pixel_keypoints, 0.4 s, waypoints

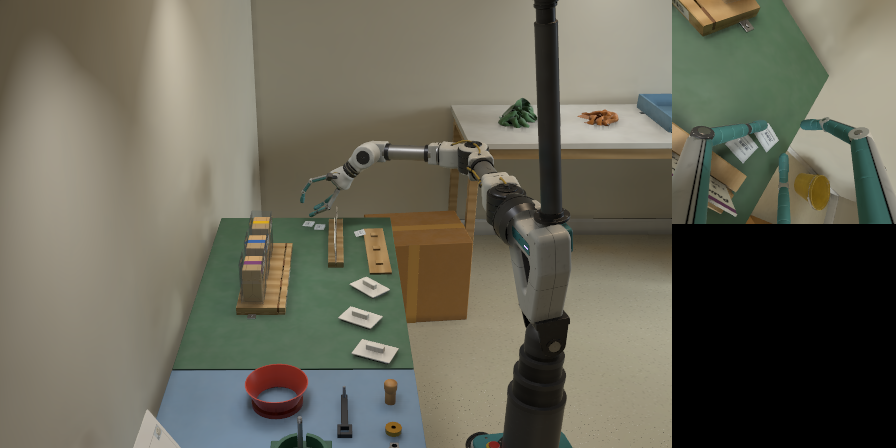R -91 -59 2666, -66 59 46, -16 -71 69, 56, tips 0 -34 199, 30 17 200, -30 17 199. Base. Camera 1156, 0 -90 -43

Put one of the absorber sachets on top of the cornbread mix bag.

R492461510471501512468482509t500500500i500500500m499501501 B500500500
